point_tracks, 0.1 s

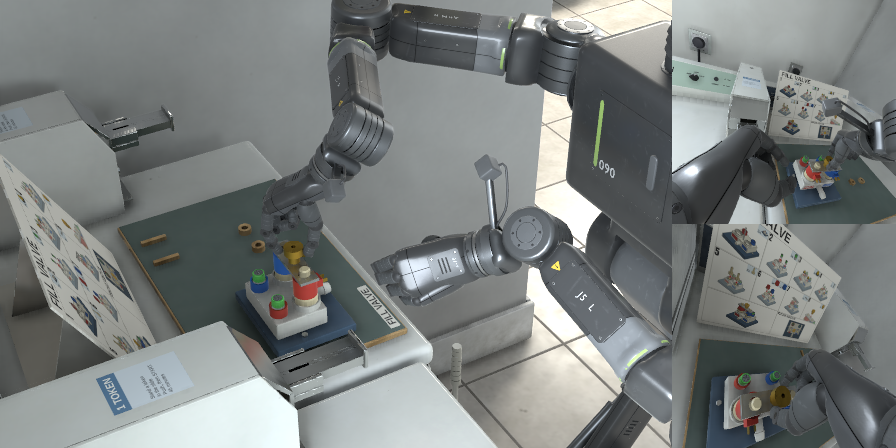R -64 35 1652, 4 80 59, -98 -8 17, 18, tips 13 24 125, 15 69 125, 6 45 63, -10 42 56, -22 41 51. L 72 51 1500, -41 7 91, 85 -33 41, 6, tips 15 -31 124, 15 -63 126, 6 -43 74, -10 -40 66, -21 -39 59. Base. Camera 1141, -3 -81 -59
0: (286.1, 179.5, 1.581)
1: (304.0, 247.9, 1.649)
2: (278.7, 245.8, 1.655)
3: (0.013, 0.024, 0.125)
4: (0.015, 0.069, 0.125)
5: (0.006, 0.045, 0.063)
6: (-0.010, 0.042, 0.056)
7: (-0.022, 0.041, 0.051)
10: (433.1, 257.6, 1.391)
11: (397.2, 257.6, 1.506)
12: (380.7, 264.4, 1.495)
13: (0.015, -0.031, 0.124)
14: (0.015, -0.063, 0.126)
15: (0.006, -0.043, 0.074)
16: (-0.010, -0.040, 0.066)
17: (-0.021, -0.039, 0.059)
base: (0.000, 0.000, 0.000)

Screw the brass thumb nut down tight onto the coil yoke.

0: (286.6, 178.9, 1.582)
1: (305.6, 243.7, 1.657)
2: (278.2, 249.2, 1.649)
3: (0.014, 0.021, 0.125)
4: (0.015, 0.072, 0.125)
5: (0.006, 0.043, 0.070)
6: (-0.010, 0.041, 0.060)
7: (-0.022, 0.040, 0.054)
10: (433.2, 256.6, 1.392)
11: (397.3, 256.7, 1.507)
12: (380.8, 263.5, 1.496)
13: (0.016, -0.031, 0.124)
14: (0.015, -0.062, 0.125)
